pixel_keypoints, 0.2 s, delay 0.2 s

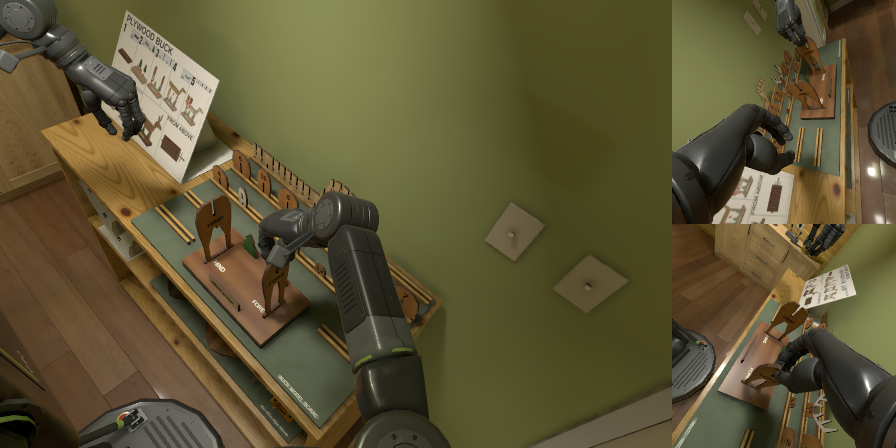R -107 66 736, -19 66 72, -69 -61 38, 1, tips 14 39 124, 23 54 125, 6 55 125, -10 43 56, -22 42 51. L -418 -180 793, -14 63 76, -98 -20 -1, 14, tips 15 -32 124, 23 -61 126, 7 -62 126, -10 -40 66, -22 -39 60. Base. Camera 1703, 14 -63 -76

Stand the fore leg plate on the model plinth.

R446491508442561511437552508t501510497i499494498m500495498r500499500l501500500 L266276499274357499294364499t500501500r500500499l501500499 B500500500
